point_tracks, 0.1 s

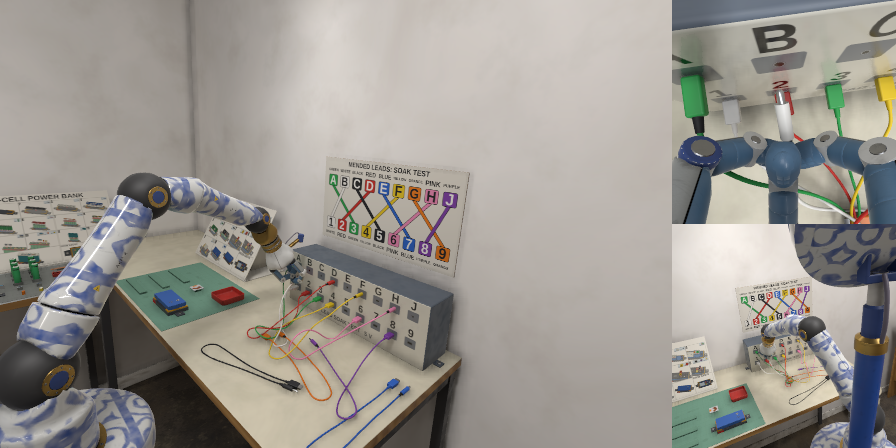R -131 184 1112, 36 78 52, 17 49 -86, 9, tips 0 -4 132, 7 9 132, 19 -11 104. Base. Camera 561, 6 -97 -24
0: (276.8, 253.2, 1.050)
1: (293.4, 278.0, 1.125)
2: (294.0, 283.8, 1.100)
3: (0.000, -0.004, 0.132)
4: (0.007, 0.009, 0.132)
5: (0.019, -0.011, 0.104)
base: (0.000, 0.000, 0.000)

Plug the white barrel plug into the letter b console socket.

0: (277.4, 253.7, 1.052)
1: (294.1, 279.2, 1.123)
2: (294.5, 283.2, 1.106)
3: (0.000, 0.004, 0.126)
4: (-0.003, -0.002, 0.121)
